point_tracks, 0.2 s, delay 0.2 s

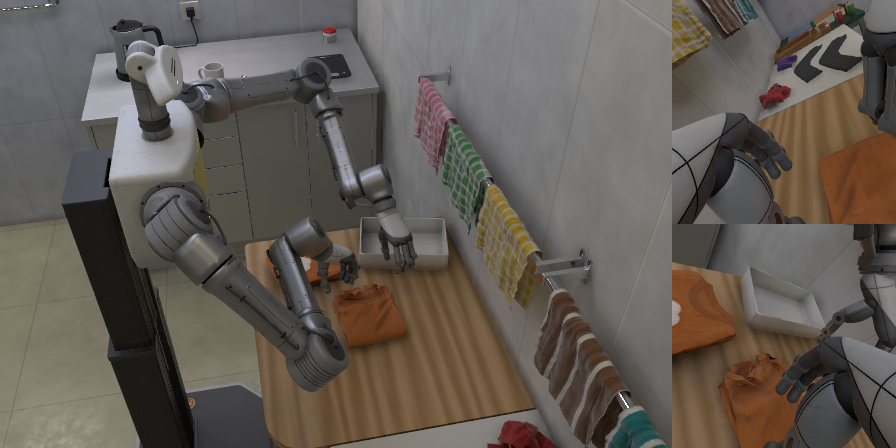R -1 157 1763, 3 86 51, 69 -39 61, 50, tips 13 17 134, 25 83 135, 7 83 135, -11 84 132. L 157 106 1818, 4 84 55, -50 -46 74, 50, tips 13 -18 134, 25 -84 135, 6 -84 135, -12 -85 132. Base. Camera 1400, -3 -77 -63
0: (333.4, 243.8, 1.701)
1: (325.5, 287.2, 1.741)
2: (343.6, 275.8, 1.784)
3: (0.013, 0.017, 0.134)
4: (0.025, 0.083, 0.135)
5: (0.007, 0.083, 0.135)
6: (-0.011, 0.084, 0.132)
10: (392.2, 225.1, 1.752)
11: (385.0, 255.1, 1.843)
12: (399.2, 267.7, 1.792)
13: (0.013, -0.018, 0.134)
14: (0.025, -0.084, 0.135)
15: (0.006, -0.084, 0.135)
16: (-0.012, -0.085, 0.132)
base: (0.000, 0.000, 0.000)

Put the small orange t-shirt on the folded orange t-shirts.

0: (334.6, 257.8, 1.665)
1: (325.0, 297.7, 1.724)
2: (346.4, 286.5, 1.755)
3: (0.013, 0.018, 0.134)
4: (0.025, 0.084, 0.135)
5: (0.007, 0.084, 0.135)
6: (-0.011, 0.085, 0.131)
10: (395.8, 233.6, 1.730)
11: (388.7, 259.7, 1.830)
12: (401.1, 275.1, 1.780)
13: (0.013, -0.017, 0.134)
14: (0.025, -0.084, 0.136)
15: (0.007, -0.083, 0.135)
